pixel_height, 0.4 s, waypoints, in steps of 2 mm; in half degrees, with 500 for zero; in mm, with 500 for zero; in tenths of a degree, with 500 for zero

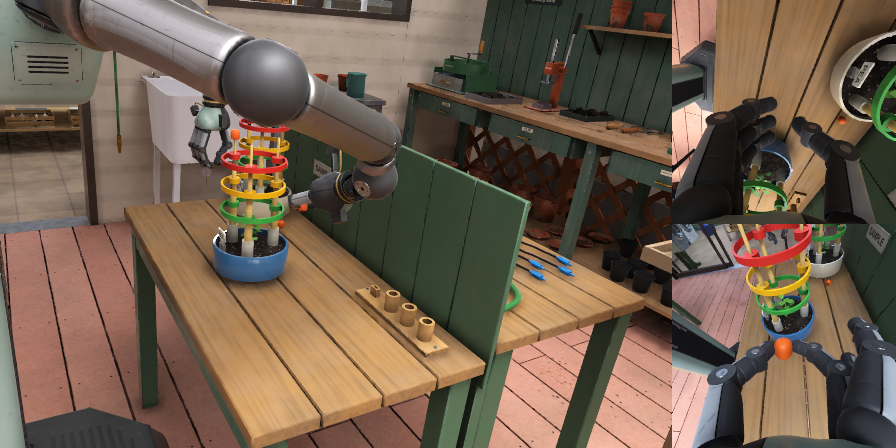R -27 396 1063, -51 51 69, 83 11 54, 16, tips 0 -18 144, 23 78 145, 0 15 146, -23 78 145. L -296 439 1460, -3 100 -1, 73 3 68, 17, tips 0 18 145, 23 -17 146, 0 -17 147, -23 -17 146. Base. Camera 1363, 4 38 93, 100 -10 0

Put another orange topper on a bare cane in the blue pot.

R274154522537486515485t500511496i500500500m500484493r500500500 L211159462500500500501t500500500i500500500m500501500r500500500 B500500500
